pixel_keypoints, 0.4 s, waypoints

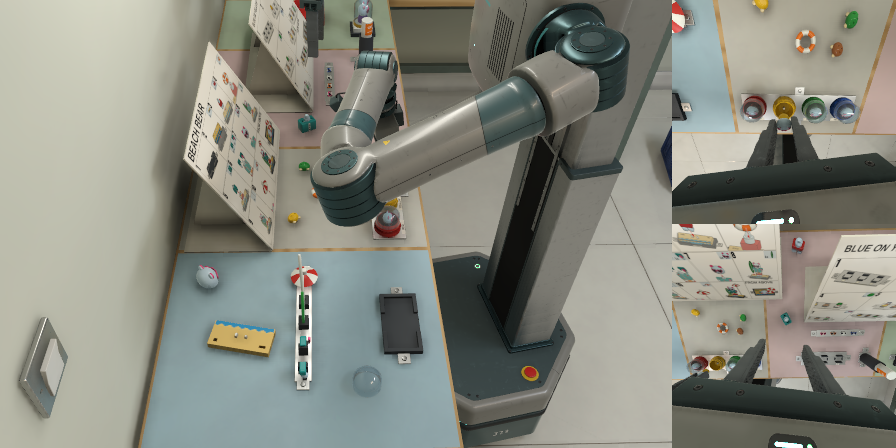R -47 -425 1528, -1 70 72, 14 -71 69, 68. L 109 -121 1435, 13 67 73, -19 -71 68, 27. Base. Camera 1061, 1 -69 -72

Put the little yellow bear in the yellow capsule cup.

R478157499476244499482215499 L547356505549409504553427507 B500500500
